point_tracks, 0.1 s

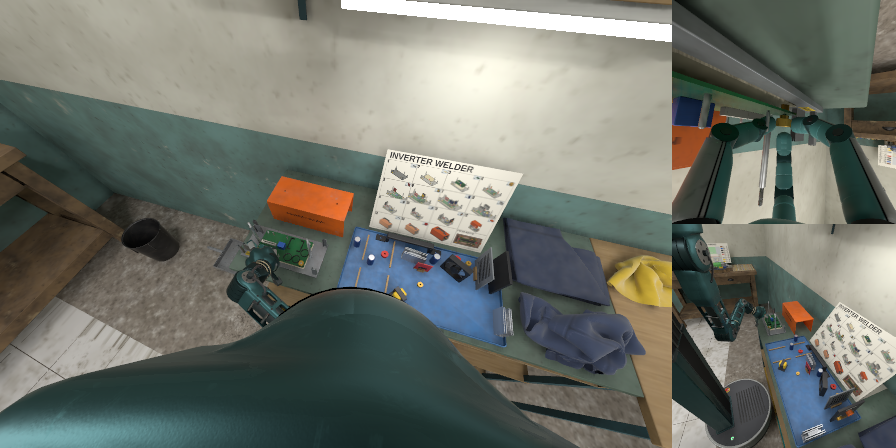R -284 87 795, -48 -28 83, -88 10 -47, 14, tips 0 -20 153, 15 9 152, -7 4 149. Base. Camera 764, 0 -54 -84
0: (262.1, 261.7, 0.695)
1: (260.0, 246.7, 0.803)
2: (250.0, 248.2, 0.787)
3: (0.000, -0.020, 0.153)
4: (0.015, 0.009, 0.152)
5: (-0.007, 0.004, 0.149)
base: (0.000, 0.000, 0.000)

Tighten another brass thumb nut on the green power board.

0: (269.6, 256.4, 0.704)
1: (260.4, 245.8, 0.806)
2: (249.9, 249.6, 0.783)
3: (0.000, -0.019, 0.152)
4: (0.017, 0.009, 0.152)
5: (-0.013, 0.008, 0.151)
